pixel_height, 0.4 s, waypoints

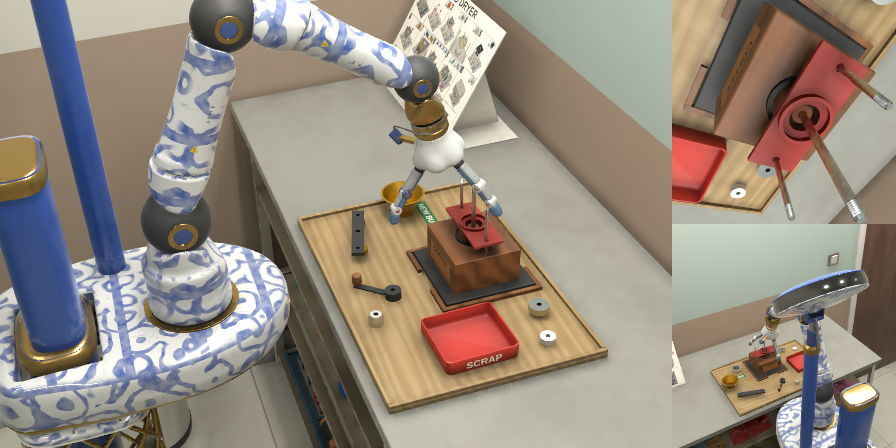R 148 934 1407, 25 96 8, 92 -26 28, 142, tips 0 -108 130, 80 47 141, -80 46 142. Base. Camera 1115, -3 57 82, 100 6 0

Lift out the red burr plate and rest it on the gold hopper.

R452216142t500497497i500500500m500500500 B500500500
